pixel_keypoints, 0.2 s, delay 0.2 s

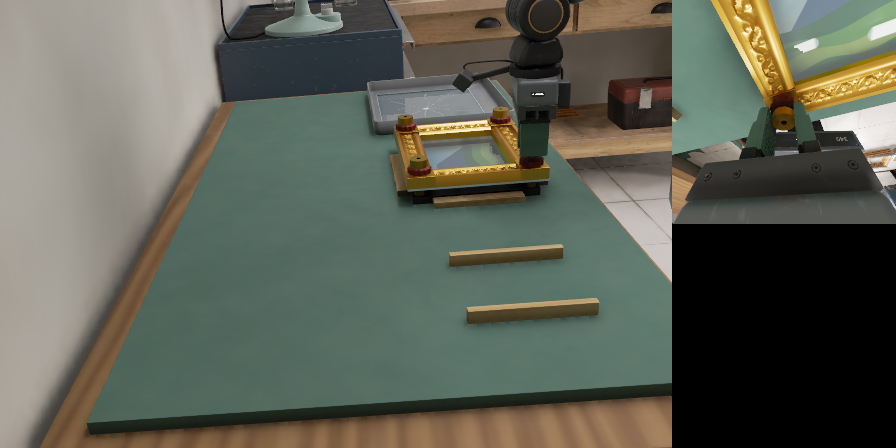R 287 -118 1045, 8 90 42, 14 -43 89, 26. Base. Camera 448, -8 -90 -42

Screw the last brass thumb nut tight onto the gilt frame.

R697259501694385512693378490 B500500500
